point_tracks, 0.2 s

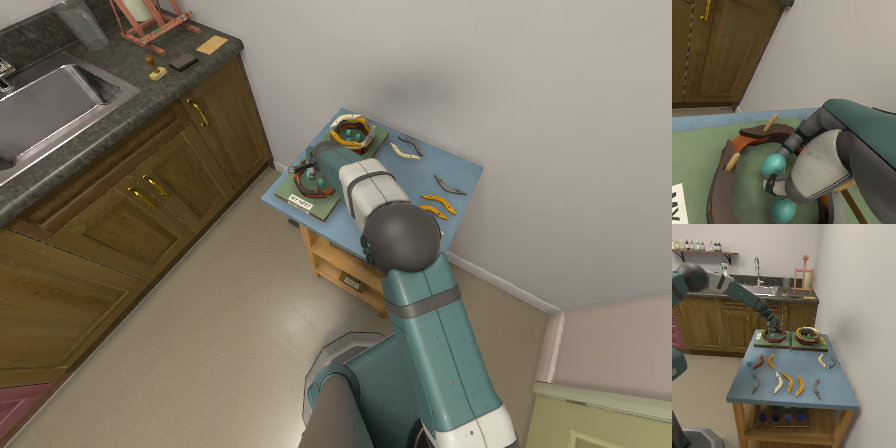R -84 -171 846, -17 46 87, -12 -89 44, 10, tips 15 29 124, 16 64 126, 7 44 69. Base. Head 62 63. Camera 740, 0 -45 -89
0: (313.4, 146.0, 0.741)
1: (310.3, 175.6, 0.839)
2: (309.6, 168.4, 0.853)
3: (0.015, 0.029, 0.124)
4: (0.016, 0.064, 0.126)
5: (0.007, 0.044, 0.069)
base: (0.000, 0.000, 0.000)
head: (1.083, 1.100)

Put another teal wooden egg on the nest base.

0: (313.5, 147.5, 0.746)
1: (310.3, 175.3, 0.846)
2: (309.8, 170.5, 0.855)
3: (0.017, 0.034, 0.123)
4: (0.016, 0.059, 0.125)
5: (0.006, 0.044, 0.069)
